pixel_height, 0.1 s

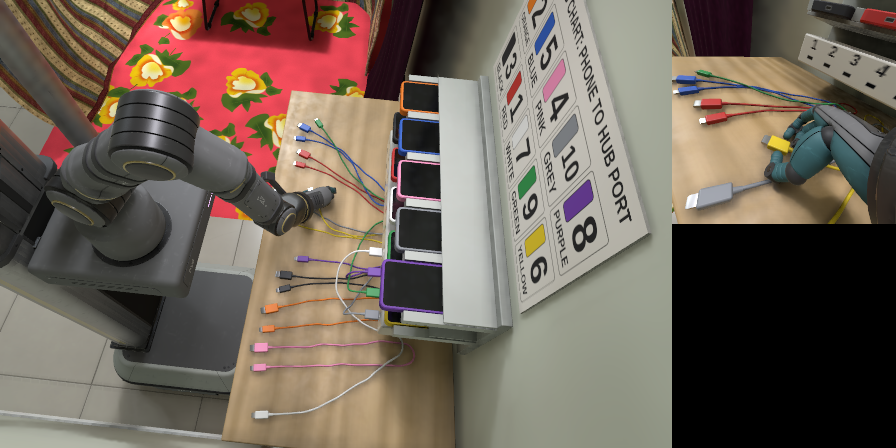R -16 834 504, -15 87 48, 95 -1 32, 13, tips 15 21 90, 14 57 91, 5 36 62. Base. Camera 832, 4 89 46, 100 -4 0

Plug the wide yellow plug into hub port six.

R313196000500500500493t499505500i500495500m500500499 B500500500
